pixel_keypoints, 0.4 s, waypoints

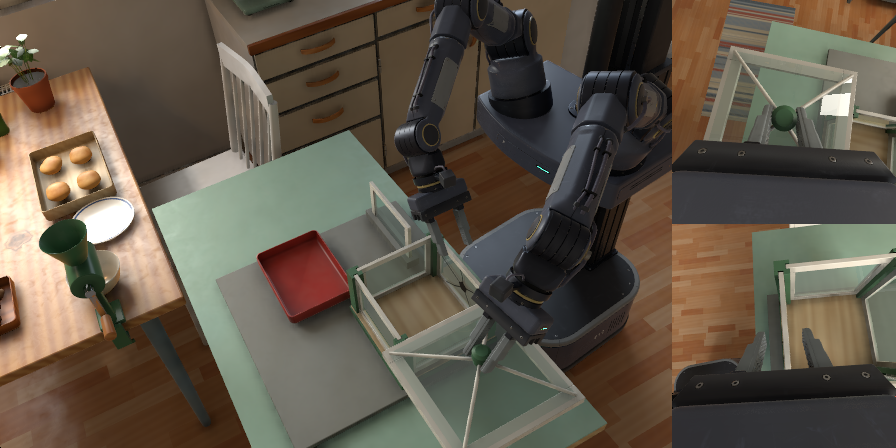R 235 40 1240, 35 92 18, -89 39 -23, 46. L 226 208 978, -41 83 38, -55 -56 62, 29. Camera 1131, -11 -68 -72

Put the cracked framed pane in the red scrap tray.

R606484509636559508614574510 L682606500637689491647702509
